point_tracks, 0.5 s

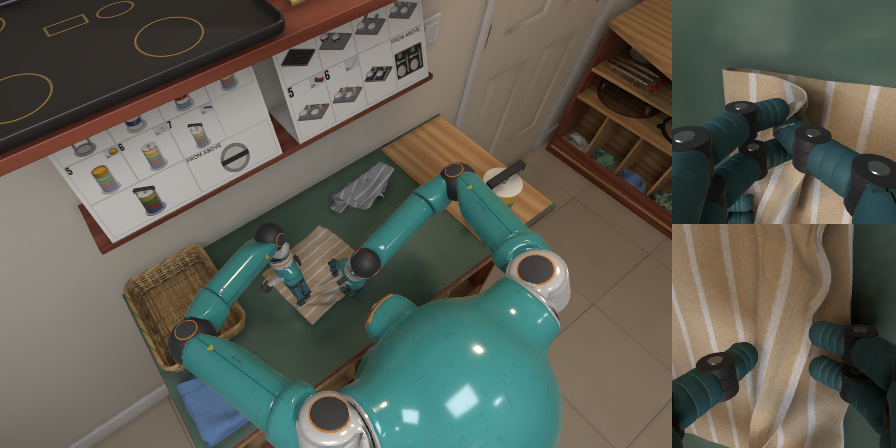R 14 159 1239, -24 29 93, 65 76 -7, 29, tips 0 -24 145, 12 22 146, -12 22 146. L -96 200 1186, 26 72 64, -64 -37 67, 0, tips 0 3 146, 12 -5 147, -12 2 145. Base. Camera 1148, -3 -56 -83
0: (351.3, 271.0, 1.128)
1: (334.2, 272.3, 1.241)
2: (345.4, 285.6, 1.237)
3: (0.000, -0.024, 0.145)
4: (0.012, 0.022, 0.146)
5: (-0.012, 0.022, 0.146)
10: (285.0, 267.7, 1.109)
11: (297.6, 294.7, 1.193)
12: (301.9, 298.2, 1.179)
13: (0.000, 0.003, 0.146)
14: (0.012, -0.005, 0.147)
15: (-0.012, 0.002, 0.145)
base: (0.000, 0.000, 0.000)

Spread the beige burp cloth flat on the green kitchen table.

0: (350.8, 271.3, 1.127)
1: (333.8, 272.5, 1.240)
2: (345.0, 285.9, 1.237)
4: (0.012, 0.022, 0.147)
5: (-0.012, 0.023, 0.146)
10: (283.0, 266.0, 1.114)
11: (296.6, 293.9, 1.195)
12: (300.9, 297.2, 1.181)
13: (0.000, -0.027, 0.124)
14: (0.012, 0.020, 0.132)
15: (-0.012, 0.022, 0.133)
